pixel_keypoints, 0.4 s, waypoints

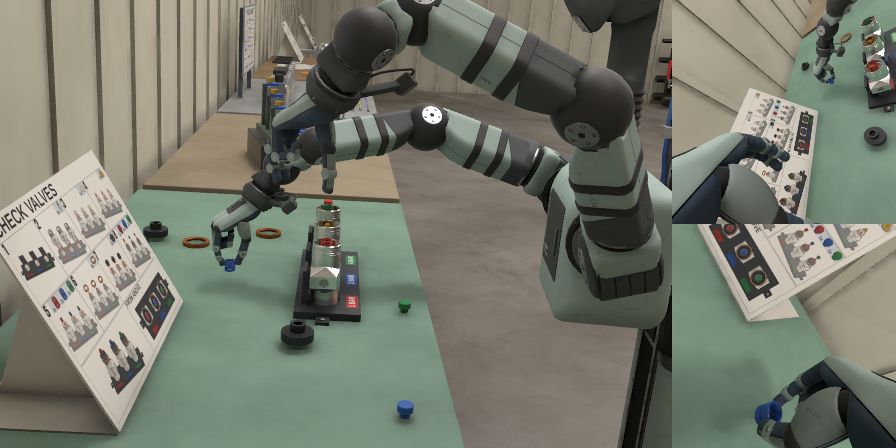R -200 67 1479, -6 95 30, -96 3 -28, 8, tips 13 24 104, 13 53 105, 6 37 56, -8 35 50. L -40 -57 981, -4 96 29, 75 22 -62, 66, tips 13 0 105, 20 -79 106, 5 -78 106, -8 -34 55. Base. Camera 547, 5 -96 -29

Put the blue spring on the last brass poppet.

R449381482453476481442477483t501507498i501493498m500500500r500500500 L471284500492439501445421499t500500500i500500500m500500500r500500500 B500500500
